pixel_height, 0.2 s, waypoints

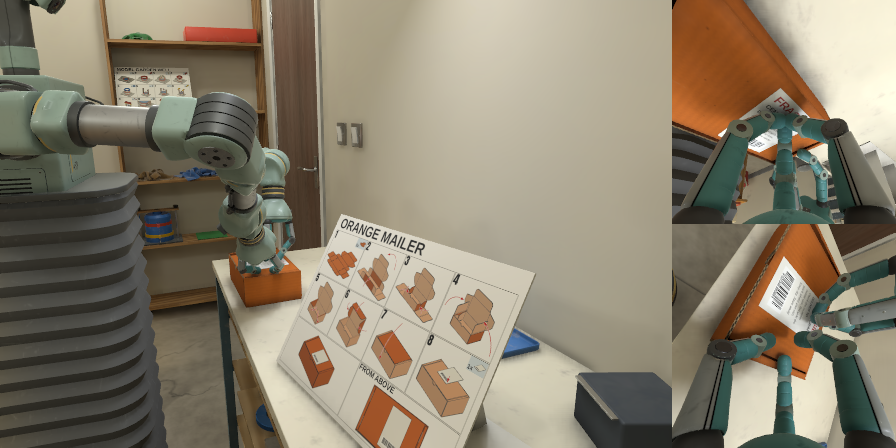R -182 358 1106, 4 70 72, 85 -40 34, 25, tips 0 -19 146, 19 11 147, -18 11 147. L -167 362 1194, 2 97 -26, 98 4 21, 0, tips 0 9 144, 6 -1 145, -5 -2 146. Base. Camera 451, 0 23 97, 100 2 0

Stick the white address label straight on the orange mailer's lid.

R264267086499500499509t500490504i500500500m495499501 L266257086500500501500t500491495i485506491m516508489 B500500500
